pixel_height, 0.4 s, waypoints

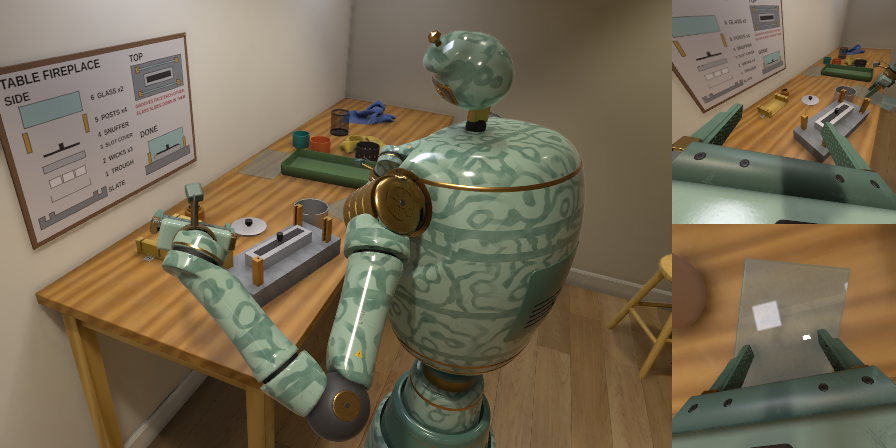R 126 741 1385, -35 92 15, 39 0 92, 90. L -232 459 773, -26 26 93, 94 29 19, 110. Base. Camera 761, 3 50 87, 100 -6 0

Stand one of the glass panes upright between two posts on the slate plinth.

R369213014499507499500 L193222301 B500500500
